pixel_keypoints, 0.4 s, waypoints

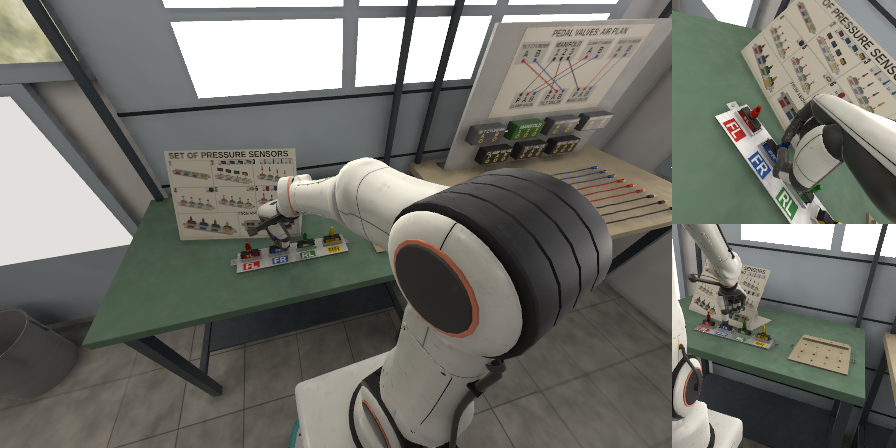R -186 59 767, -1 72 69, -62 -55 56, 0, tips 24 51 154, 26 81 156, 9 64 89, -15 60 80, -31 59 72. Base. Camera 1492, 0 -72 -70

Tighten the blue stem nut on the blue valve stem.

R435484499442531493440521504t501509496i502490496m500500500r500500499l501500500 B500500500
